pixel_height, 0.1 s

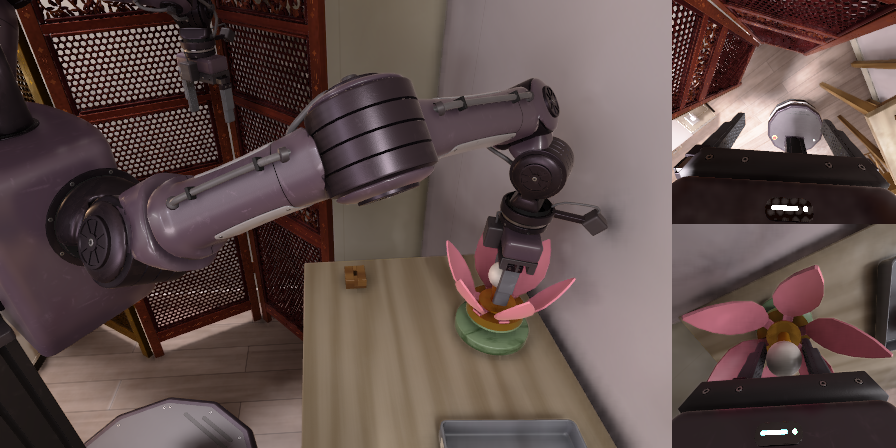R 246 477 516, -7 100 2, -25 0 -97, 50. L -288 340 951, 0 100 0, 80 0 -60, 110. Base. Camera 577, -2 57 82, 100 3 0

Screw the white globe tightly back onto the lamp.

R499284100499447499499 L210110237500500500500 B500500500
